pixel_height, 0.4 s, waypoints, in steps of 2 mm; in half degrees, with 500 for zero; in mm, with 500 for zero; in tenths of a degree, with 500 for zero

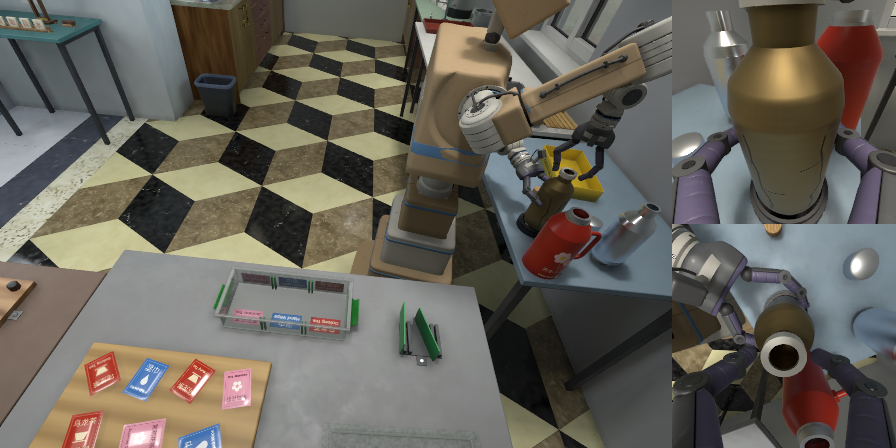R 708 543 798, -1 100 0, 83 0 -56, 53, tips 0 -35 146, 0 35 147. L 710 653 801, 34 26 -90, -94 0 -35, 79, tips 0 51 146, 0 -45 146. Base. Camera 1552, 4 71 71, 100 -6 0

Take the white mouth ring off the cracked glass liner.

R568171503500500500483t500509500i500491500 L549199449500500500485t500466495i500548485 B500500500
